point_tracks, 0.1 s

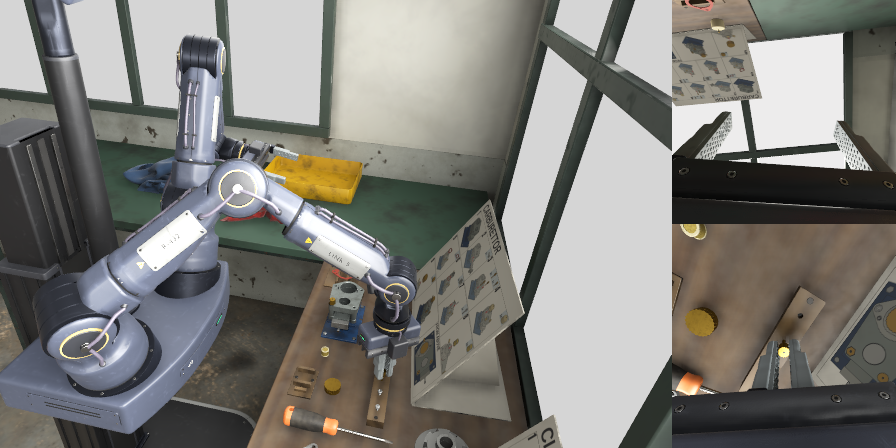R 95 292 926, -6 86 50, 92 -15 37, 10. L -136 -158 1310, 96 29 -5, 23 -63 74, 110. Base. Camera 757, 5 -86 -50
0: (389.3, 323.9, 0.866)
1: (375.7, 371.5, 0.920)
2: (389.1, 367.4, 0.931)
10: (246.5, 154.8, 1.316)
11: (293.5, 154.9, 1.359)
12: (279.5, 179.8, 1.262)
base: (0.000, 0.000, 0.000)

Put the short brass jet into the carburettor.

0: (390.1, 313.3, 0.856)
1: (378.7, 361.6, 0.912)
2: (387.3, 358.5, 0.920)
10: (246.4, 154.9, 1.316)
11: (293.4, 154.8, 1.359)
12: (279.4, 179.8, 1.262)
